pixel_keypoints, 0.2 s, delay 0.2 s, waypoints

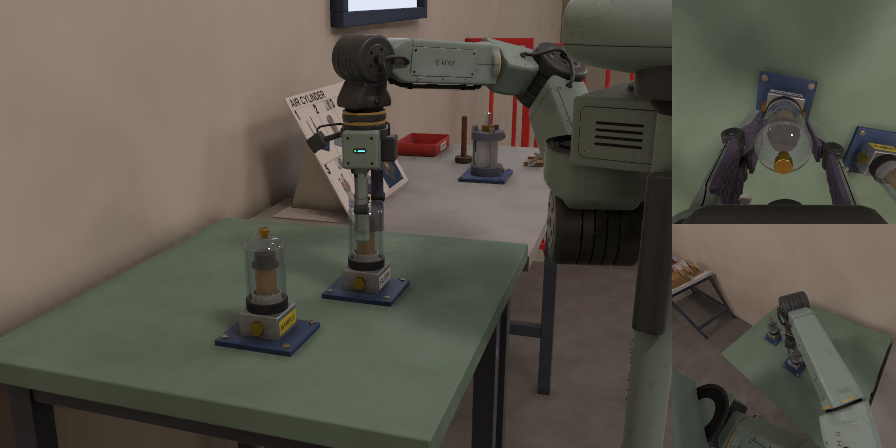R 45 1 1180, 3 96 27, -20 27 -94, 51. Base. Camera 434, -2 -96 -28

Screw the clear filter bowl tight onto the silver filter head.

R527381500540492492516507508 B500500500
